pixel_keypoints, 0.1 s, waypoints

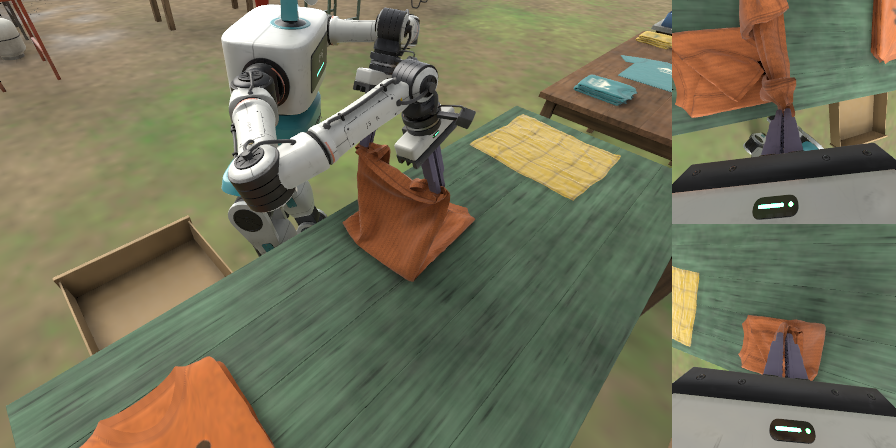R 223 -86 776, 35 59 72, -67 70 -24, 5. L 78 -209 888, -18 87 47, -69 23 -69, 3. Base. Camera 1544, 4 -70 -71

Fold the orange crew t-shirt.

R589380497602434498594448496 L539302498528376501531375495 B500500502
